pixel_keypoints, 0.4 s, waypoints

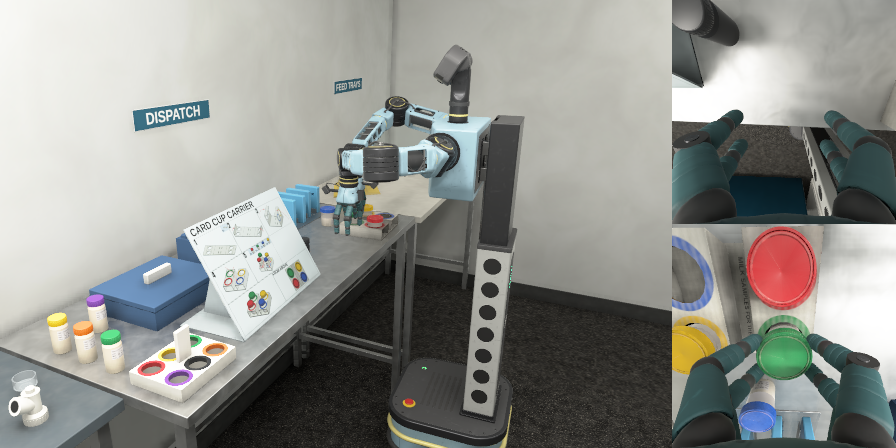R 67 -45 1971, 0 94 33, -40 30 -86, 44, tips 19 -30 131, 19 31 131, -19 30 131, -19 -30 131. L 40 6 1714, 0 94 33, 41 -30 86, 84, tips 18 50 131, 19 -50 131, -19 -50 131, -19 50 131. Base. Camera 1530, 0 -95 -32

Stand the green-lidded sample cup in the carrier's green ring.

R517438502519481499515487505t500515496i500475493m500477493r500523493 L512448500518493502504510498i500500500m500500500r500500500 B500500500
